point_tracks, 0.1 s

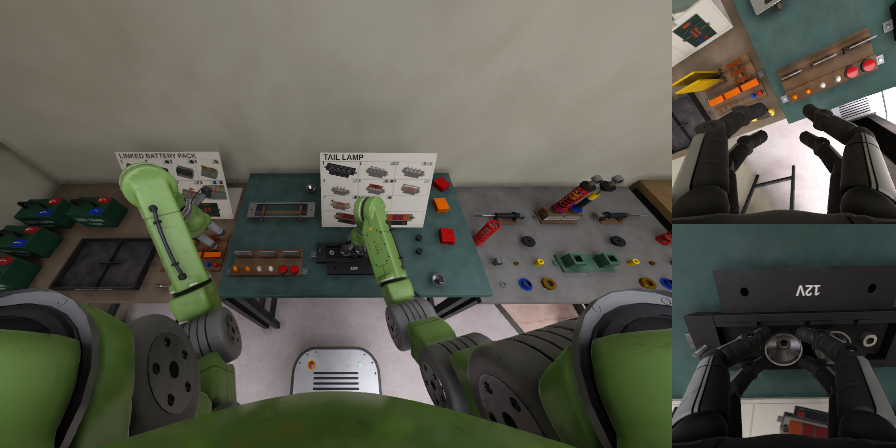R 95 99 872, 0 55 84, -100 0 0, 26, tips 19 -21 147, 18 21 147, -18 23 146, -18 -23 146. L -366 35 660, -7 42 90, 90 42 -13, 40, tips 18 28 146, 18 -28 146, -18 -28 146, -18 28 146. Base. Head 0 57. Camera 821, 0 -54 -84
0: (363.6, 232.9, 0.772)
1: (366.3, 249.1, 0.872)
2: (354.2, 249.2, 0.872)
3: (0.019, -0.021, 0.147)
4: (0.018, 0.021, 0.147)
5: (-0.018, 0.023, 0.146)
6: (-0.018, -0.023, 0.146)
10: (184.9, 216.3, 0.551)
11: (215.5, 239.7, 0.656)
12: (198.2, 230.8, 0.664)
13: (0.018, 0.028, 0.146)
14: (0.018, -0.028, 0.146)
15: (-0.018, -0.028, 0.146)
16: (-0.018, 0.028, 0.146)
base: (0.000, 0.000, 0.000)
head: (-0.001, 0.993)

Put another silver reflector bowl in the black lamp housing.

0: (364.6, 230.6, 0.758)
1: (369.9, 247.4, 0.858)
2: (352.3, 247.4, 0.858)
3: (0.018, -0.034, 0.147)
4: (0.018, 0.033, 0.147)
5: (-0.018, 0.035, 0.146)
6: (-0.018, -0.035, 0.146)
10: (184.8, 216.3, 0.551)
11: (215.5, 239.8, 0.656)
12: (198.0, 230.8, 0.663)
13: (0.018, 0.028, 0.147)
head: (0.000, 0.991)
